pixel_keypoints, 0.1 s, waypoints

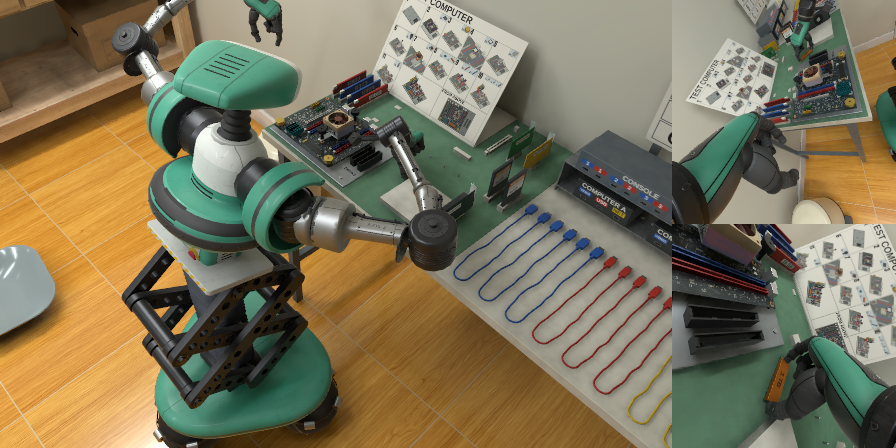R 187 -157 1625, 27 68 69, 18 -73 66, 45, tips 15 5 125, 15 86 126, 7 44 69, -10 40 62, -21 40 56. L -194 -524 1751, 1 68 74, -94 -25 23, 28, tips 15 -17 124, 15 -77 126, 7 -43 74, -10 -40 66, -21 -39 59. Base. Camera 1964, -1 -67 -74

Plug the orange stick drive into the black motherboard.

R560355498568417501571398495t501516500i501485499m500500495r500501496l500500496 L428165500423222501440227499t500501500i500499500m500500500r500500500l499500500 B500500500
